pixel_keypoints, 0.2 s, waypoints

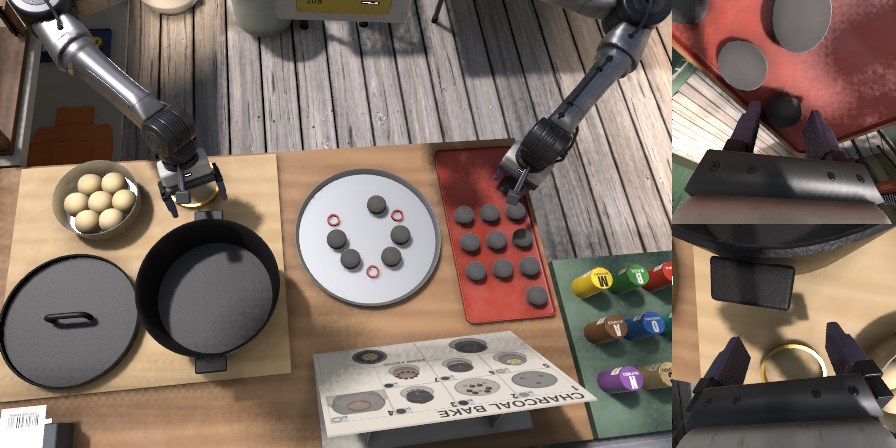R -287 -51 1064, 11 69 71, -91 35 -20, 94. L 406 -99 1178, -6 37 93, -77 -60 19, 54. Base. Camera 1075, 6 -37 -93

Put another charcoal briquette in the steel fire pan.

R343394499 L692402516 B500500500
